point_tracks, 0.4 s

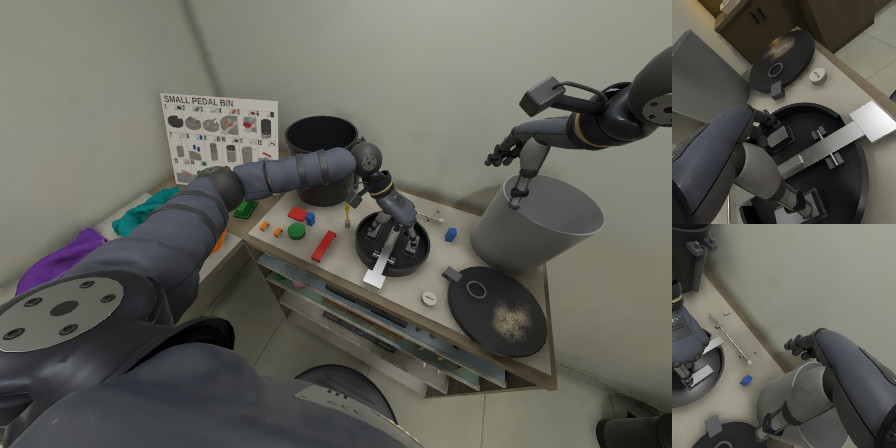R 304 -81 407, 0 63 78, 12 -77 63, 96, tips 15 -12 123, 21 106 124, 4 106 125, -13 107 122, -28 104 102. L 150 35 595, 0 65 76, -89 -35 30, 72, tips 15 13 123, 15 -105 123, 6 -43 74, -10 -40 66, -21 -39 60. Base. Camera 546, 0 -63 -77
0: (552.3, 111.2, 0.314)
1: (514.5, 201.2, 0.370)
2: (492.3, 159.6, 0.443)
3: (0.015, -0.012, 0.123)
4: (0.021, 0.106, 0.124)
5: (0.004, 0.106, 0.125)
6: (-0.013, 0.107, 0.122)
7: (-0.028, 0.104, 0.102)
10: (401.5, 203.6, 0.504)
11: (375.1, 229.8, 0.609)
12: (408.4, 242.5, 0.581)
13: (0.015, 0.013, 0.123)
14: (0.015, -0.105, 0.123)
15: (0.006, -0.043, 0.074)
16: (-0.010, -0.040, 0.066)
17: (-0.021, -0.039, 0.060)
base: (0.000, 0.000, 0.000)

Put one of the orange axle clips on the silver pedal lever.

0: (552.3, 111.2, 0.313)
1: (514.5, 201.2, 0.370)
2: (492.3, 159.6, 0.443)
10: (383.0, 198.5, 0.501)
11: (363.0, 229.2, 0.598)
12: (388.8, 234.5, 0.586)
13: (0.015, -0.003, 0.124)
14: (0.015, -0.085, 0.126)
